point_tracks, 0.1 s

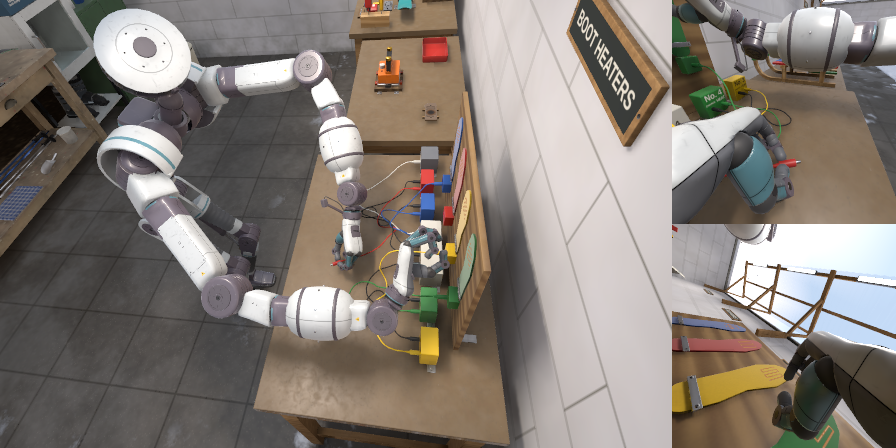R 287 55 956, 93 -36 -5, -37 -92 -16, 10, tips 24 36 133, 26 80 136, 9 54 92. L 11 140 1280, -35 74 58, -44 -67 60, 0, tips 24 -42 133, 27 -68 135, 9 -55 79. Base. Camera 1127, -11 -62 -78
0: (401.5, 260.3, 0.962)
1: (446.2, 249.0, 0.958)
2: (442.6, 238.6, 0.954)
3: (0.024, 0.036, 0.133)
4: (0.026, 0.080, 0.136)
5: (0.009, 0.054, 0.092)
10: (350.9, 238.6, 1.211)
11: (336.9, 260.9, 1.286)
12: (339.4, 265.1, 1.274)
13: (0.024, -0.042, 0.133)
14: (0.027, -0.068, 0.135)
15: (0.009, -0.055, 0.079)
base: (0.000, 0.000, 0.000)

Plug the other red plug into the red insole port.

0: (401.4, 260.2, 0.962)
1: (446.2, 248.8, 0.958)
2: (442.6, 238.5, 0.953)
4: (0.026, 0.079, 0.136)
10: (353.0, 233.9, 1.201)
11: (338.7, 256.8, 1.276)
12: (341.4, 261.0, 1.264)
13: (0.025, -0.047, 0.131)
14: (0.028, -0.063, 0.132)
